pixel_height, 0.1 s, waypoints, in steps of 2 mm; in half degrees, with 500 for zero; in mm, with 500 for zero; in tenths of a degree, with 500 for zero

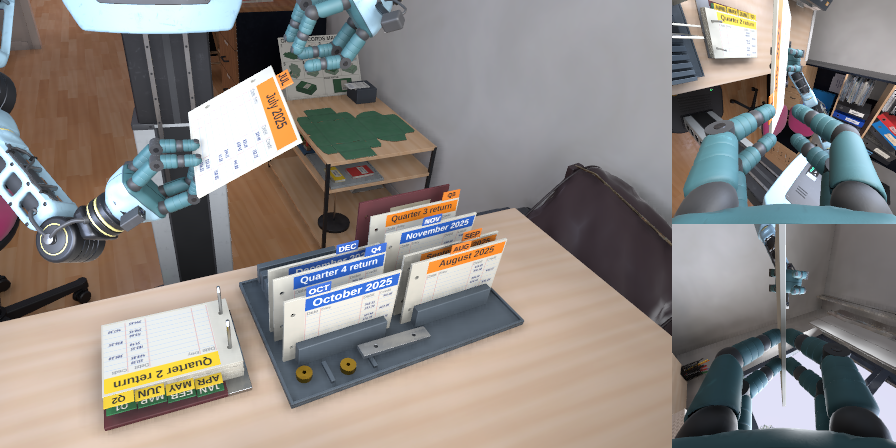R -173 334 594, 81 -55 18, -51 -83 -23, 0, tips 19 -8 130, 19 6 131, -19 6 131, -19 -8 130. L -33 208 694, -78 60 -19, -53 -79 -31, 16, tips 19 16 131, 19 -17 131, -19 -16 131, -19 16 131. Base. Camera 1438, 4 59 81, 100 -6 0

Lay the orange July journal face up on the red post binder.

R188159551500510503500t500524486i500464472m500464472r500534474 L299039622520485489501t500500499i500500499m500500499r500500500 B500499500
